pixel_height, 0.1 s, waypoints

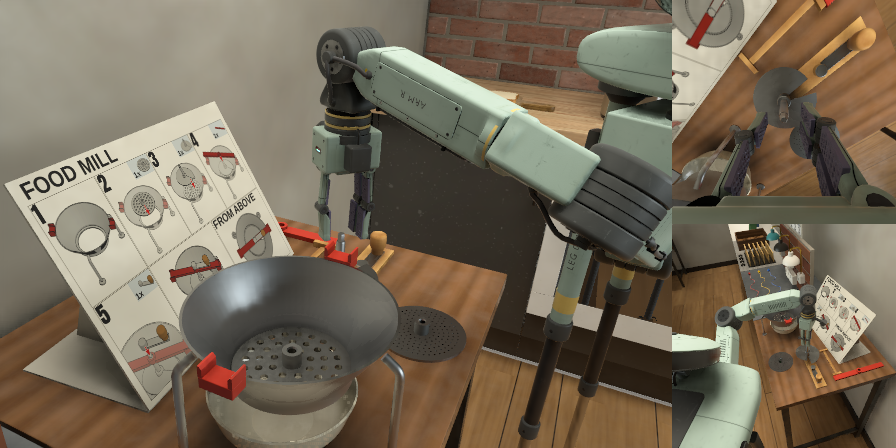R 25 361 744, 0 100 0, 91 0 41, 42. Base. Camera 497, 2 44 90, 100 -4 0

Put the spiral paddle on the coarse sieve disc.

R339248095500500500499 B500500500
